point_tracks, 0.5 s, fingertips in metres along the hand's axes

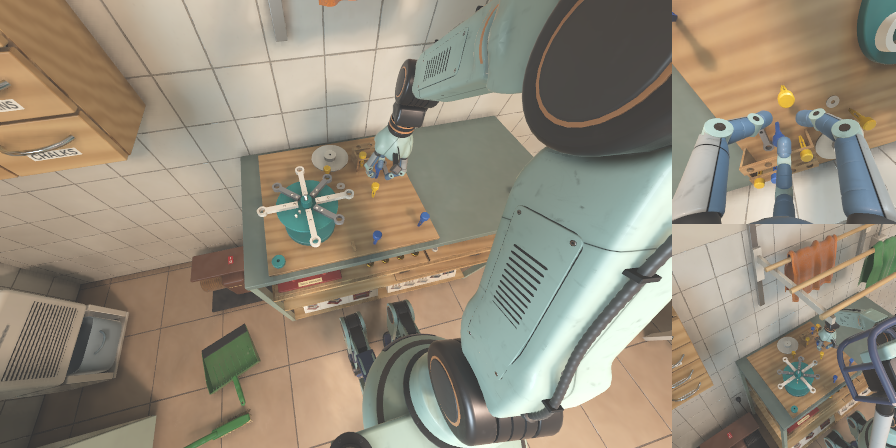R 129 -152 643, -11 43 90, -82 -55 17, 32, tips 0 -24 146, 21 12 147, -20 12 147. Base. Camera 596, 0 -50 -87
0: (394.4, 137.9, 0.536)
1: (387.5, 174.8, 0.639)
2: (372.2, 165.5, 0.647)
3 thumb: (0.000, -0.024, 0.146)
4 index: (0.021, 0.012, 0.147)
5 middle: (-0.020, 0.012, 0.147)
base: (0.000, 0.000, 0.000)

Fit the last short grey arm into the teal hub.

0: (412.0, 140.7, 0.594)
1: (401.0, 167.7, 0.708)
2: (385.6, 166.2, 0.700)
3 thumb: (0.000, -0.023, 0.146)
